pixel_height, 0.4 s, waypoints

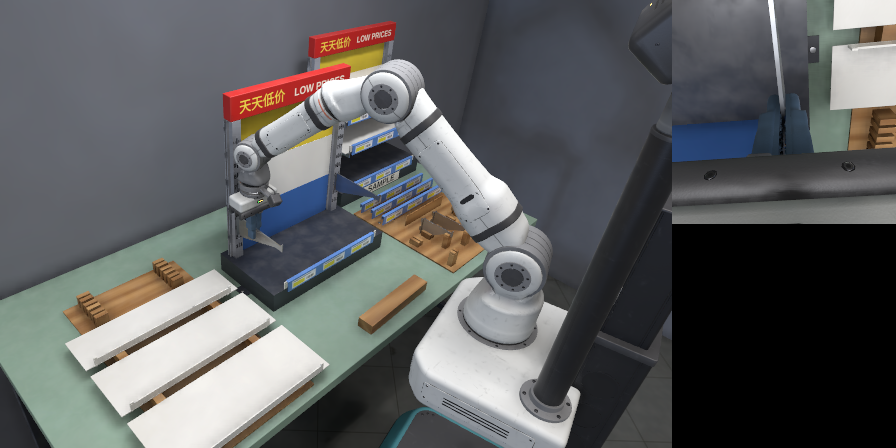R -143 774 1061, 0 100 2, -70 1 -72, 2. Base. Camera 937, 5 57 82, 100 -8 0

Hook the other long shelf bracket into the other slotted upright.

R254232163500500499521
